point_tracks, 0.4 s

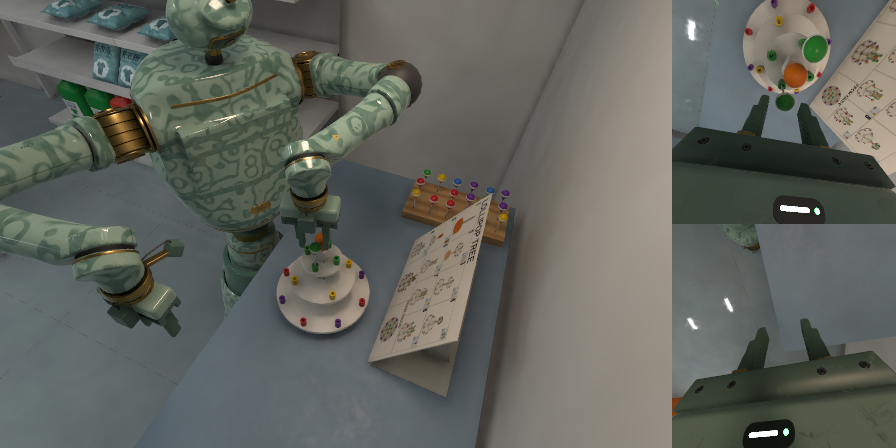R -312 178 657, 0 66 75, 93 27 -24, 45. L -46 39 786, 2 68 73, 99 10 -12, 41. Base. Camera 892, 1 -67 -74
0: (132.1, 287.4, 0.566)
1: (145.3, 316.5, 0.665)
2: (175.3, 329.0, 0.649)
10: (309.1, 200.2, 0.699)
11: (327.4, 242.6, 0.783)
12: (299.4, 239.7, 0.790)
base: (0.000, 0.000, 0.000)

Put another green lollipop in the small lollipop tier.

0: (132.0, 287.3, 0.566)
1: (145.2, 316.5, 0.665)
2: (175.2, 328.9, 0.649)
10: (318.8, 179.3, 0.693)
11: (336.0, 225.2, 0.775)
12: (308.0, 221.0, 0.785)
